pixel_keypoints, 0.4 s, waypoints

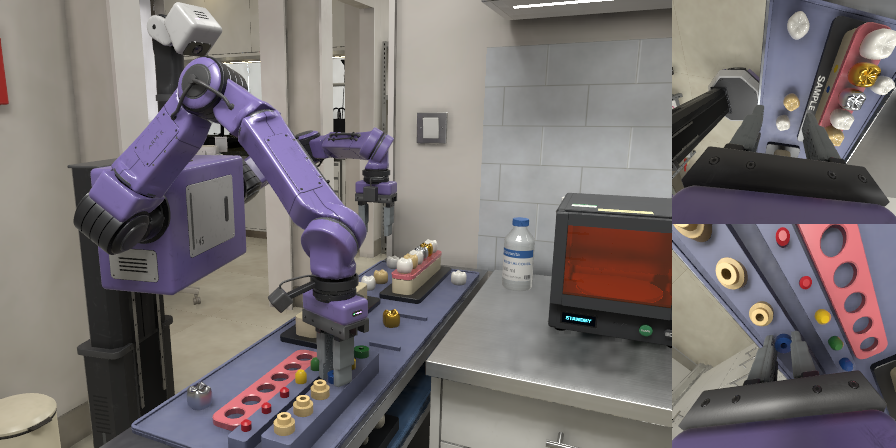R -1 222 830, 1 98 21, -66 -15 74, 23. L 101 14 1402, 1 98 21, 89 8 -44, 55. Base. Camera 445, -1 -98 -21

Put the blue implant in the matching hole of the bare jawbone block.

R498590495503708505494701486 B500500500
